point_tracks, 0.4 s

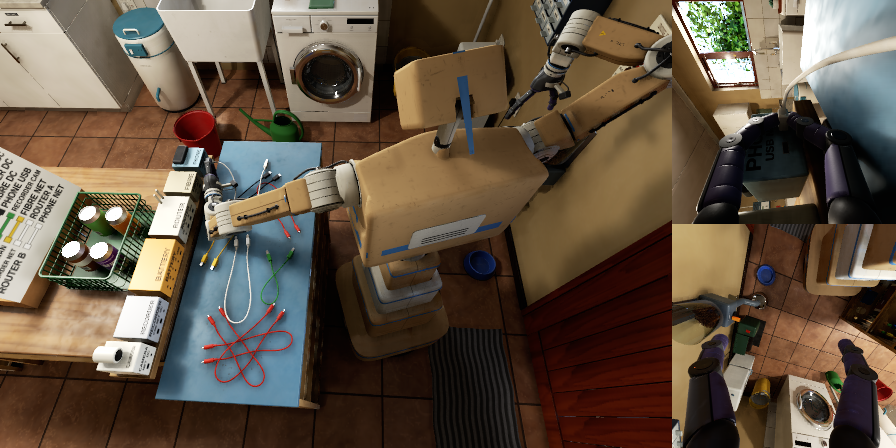R 621 -362 1114, 3 48 88, -97 23 -9, 126, tips 0 -74 146, 0 74 147. L -470 -227 1310, -25 -80 54, 6 55 83, 5, tips 0 10 145, 0 -11 145. Base. Camera 1077, -3 -48 -88
0: (548.1, 78.2, 1.009)
1: (549.9, 105.4, 1.121)
2: (507.9, 114.3, 1.107)
3: (0.000, -0.074, 0.146)
4: (0.000, 0.074, 0.147)
10: (212.0, 186.5, 1.245)
11: (211.4, 165.0, 1.321)
12: (209.0, 160.4, 1.300)
13: (0.000, 0.010, 0.145)
14: (0.000, -0.011, 0.145)
base: (0.000, 0.000, 0.000)

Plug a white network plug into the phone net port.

0: (547.8, 78.1, 1.008)
1: (549.6, 105.3, 1.120)
2: (507.7, 114.3, 1.107)
10: (211.3, 185.4, 1.240)
11: (210.8, 164.4, 1.317)
12: (208.8, 160.6, 1.301)
13: (0.000, 0.006, 0.143)
14: (0.000, -0.005, 0.143)
